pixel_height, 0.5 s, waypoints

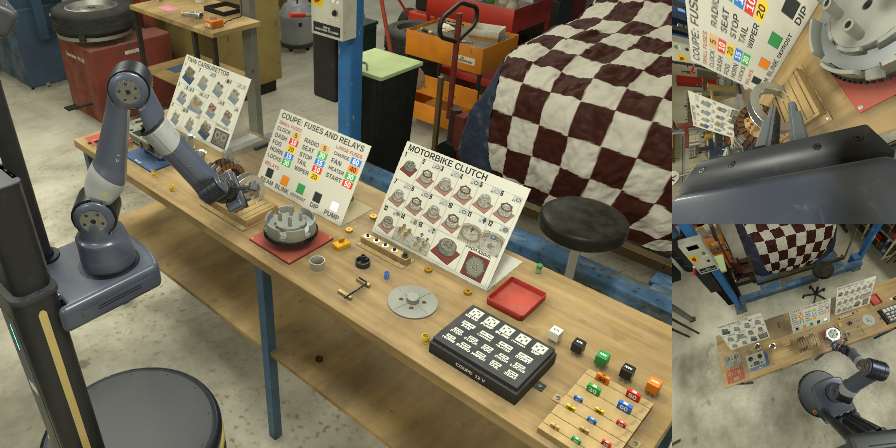R -271 960 1635, 27 55 79, 39 69 -61, 15. Base. Camera 1099, 0 55 84, 100 0 0

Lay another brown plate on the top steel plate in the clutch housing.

R220171164443476473500 B500500500
